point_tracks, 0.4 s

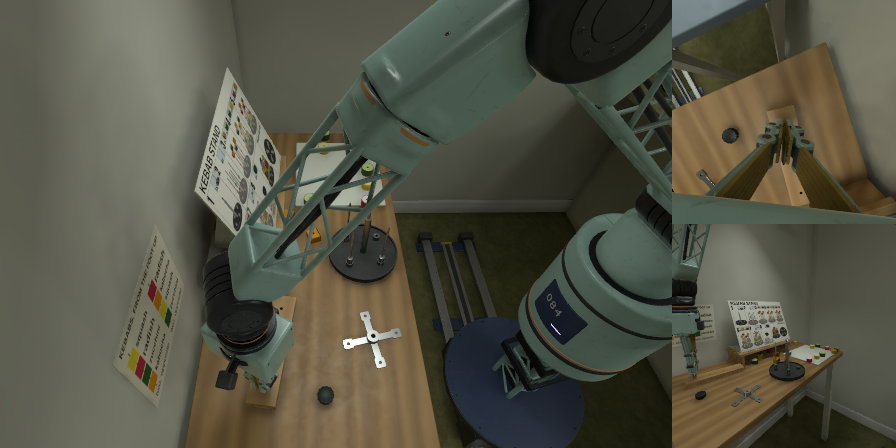R -146 307 783, -5 64 77, -89 -38 26, 3. Base. Camera 874, 5 -64 -77
0: (254.5, 355.2, 0.691)
1: (266.0, 381.5, 0.780)
2: (256.1, 375.7, 0.786)
base: (0.000, 0.000, 0.000)

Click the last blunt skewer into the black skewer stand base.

0: (246.0, 332.4, 0.659)
1: (258.1, 362.2, 0.748)
2: (249.4, 357.1, 0.754)
